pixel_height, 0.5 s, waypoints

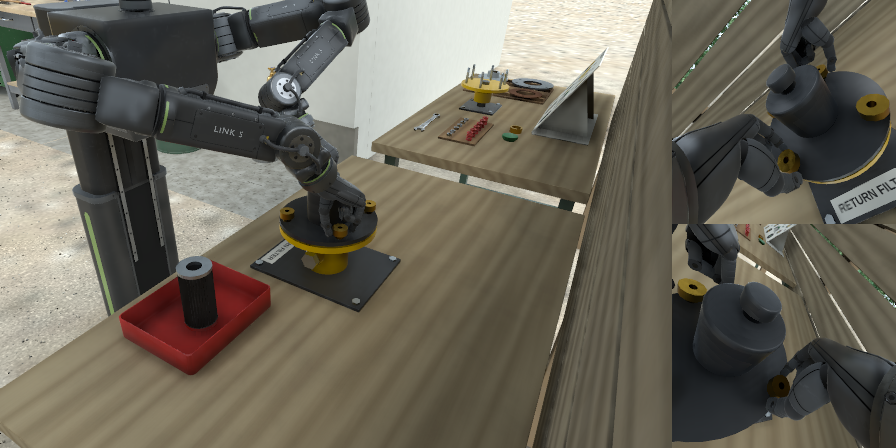R 26 435 716, -2 100 -1, 91 2 41, 19, tips 12 17 105, 12 61 105, 5 36 58, -9 34 50, -18 34 46. L -18 435 872, 0 100 -1, -91 0 41, 19, tips 13 -18 104, 13 -61 105, 6 -37 56, -8 -34 49, -18 -34 45. Base. Camera 572, 2 51 86, 100 -4 0

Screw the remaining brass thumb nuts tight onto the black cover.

R339228137502397499491t500506500i500494500m500500504r500499505l501499505 L318187137502397500493t500495500i500505500m499501507r500500507l501501506 B500500500
